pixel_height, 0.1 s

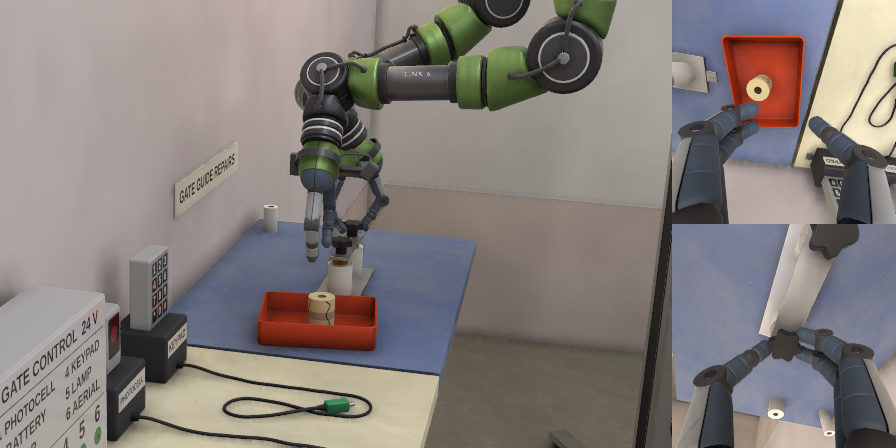R 53 533 1879, 0 100 0, -97 0 -24, 24, tips 0 -21 144, 12 21 146, -12 19 145. L -8 479 1572, 0 100 0, -12 0 -99, 55, tips 0 37 145, 12 -35 146, -12 -35 147. Base. Camera 633, 1 27 96, 100 -4 0

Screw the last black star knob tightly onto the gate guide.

R352222101499567500485t500530484i500475490m500478490 L315242153500500500501t500500500i500500500m500500500 B500500500
